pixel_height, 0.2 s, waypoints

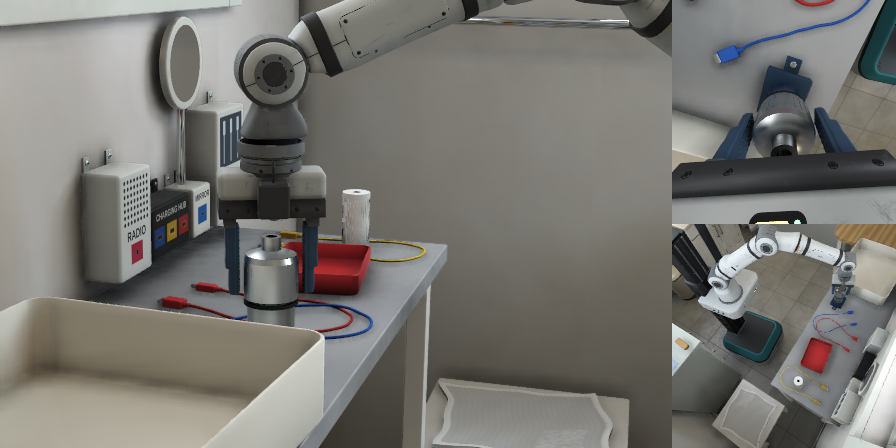R -63 329 1150, 1 100 0, 99 -1 13, 68. Camera 429, 0 23 97, 100 -2 0

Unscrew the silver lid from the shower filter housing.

R270280100500559500500
